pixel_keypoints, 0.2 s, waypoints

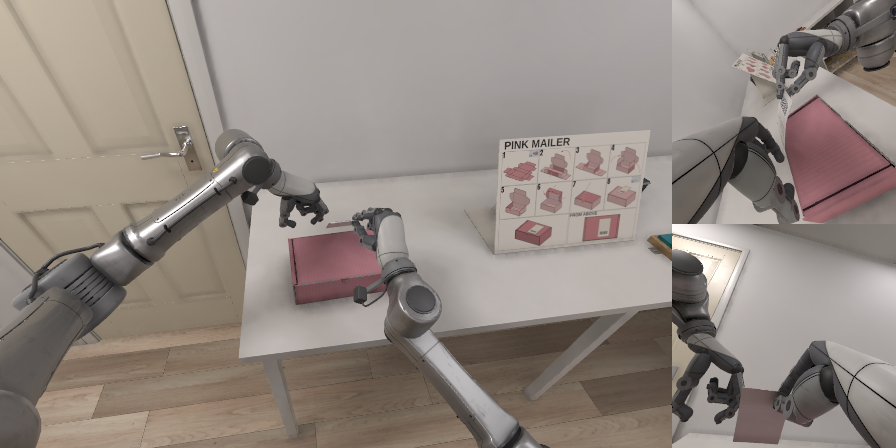R 47 -8 693, -46 -23 86, 21 -97 -14, 0, tips 18 44 133, 19 53 135, 7 49 68, -11 46 60. L -77 1 754, -2 70 71, -96 18 -20, 19, tips 16 -26 122, 17 -75 124, 7 -47 80, -11 -43 72. Base. Camera 644, 0 -74 -67

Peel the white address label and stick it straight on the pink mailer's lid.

R552516516t498524489i507467480m500499500r500500500 L464439500457501499476497501t500500500i500500500m500500501r500500500 B500500500
